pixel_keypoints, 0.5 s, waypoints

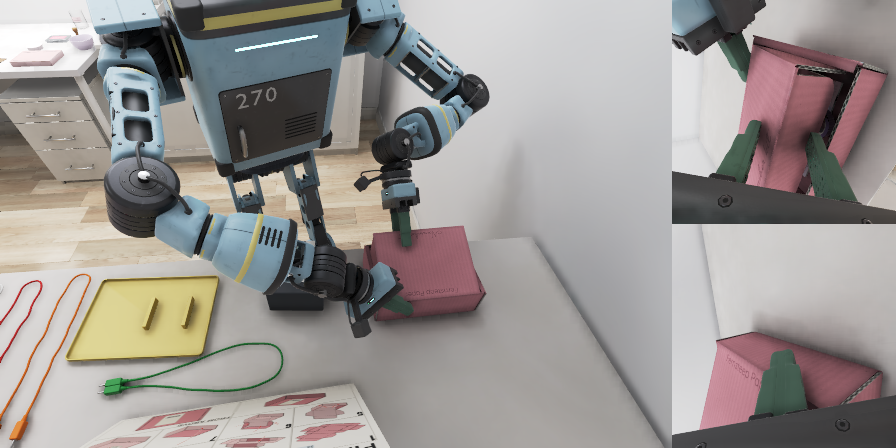R 142 171 692, 77 42 48, -62 68 39, 0. L 148 36 758, 11 99 1, -11 0 99, 45. Base. Camera 693, 1 -67 -74

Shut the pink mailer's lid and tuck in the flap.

R525594501 L562444469560516506567528519 B500500500
